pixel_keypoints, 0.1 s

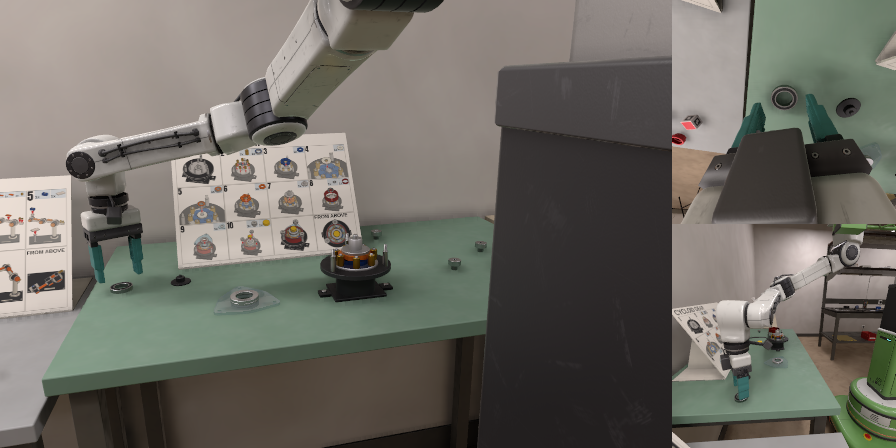R -423 92 971, 2 96 27, 77 -18 61, 60. Base. Camera 389, -1 -96 -28

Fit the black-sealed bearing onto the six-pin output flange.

R276491504
